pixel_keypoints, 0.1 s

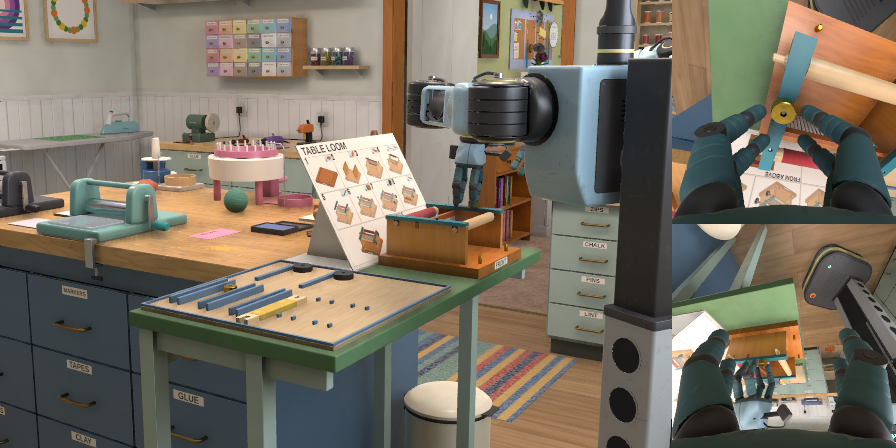R 495 -130 2021, -34 93 -17, 71 13 -69, 112, tips 19 -66 131, 19 66 131, -19 66 131, -19 -66 131. L 302 -57 1949, -7 98 21, -30 18 -94, 35, tips 19 25 131, 19 -26 131, -19 -24 131, -19 24 131. Base. Camera 435, 0 -98 -18

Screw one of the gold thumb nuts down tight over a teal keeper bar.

R717351500t500500500i500500500r500500500 L634385499627464500628459497t500500500i500500500m500499500r500501500 B500500500
